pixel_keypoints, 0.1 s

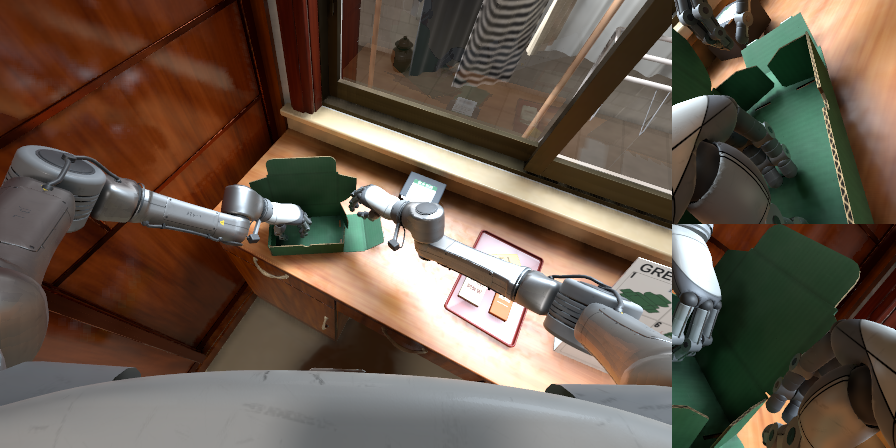R 64 -40 878, -34 19 92, -64 -77 -8, 9, tips 16 38 134, 25 63 135, 6 63 135, -11 64 131. L -128 34 918, 0 52 85, -94 30 -18, 34, tips 14 -24 134, 24 -75 135, 7 -75 136, -11 -76 131. Base. Head 2 58. Camera 816, 0 -53 -85

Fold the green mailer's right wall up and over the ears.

R538462540521482534517475534t500500500i500499499m500500500r500500500 L452488511452522511464516507t501492499i500501500m500500500r500501500 B500500500
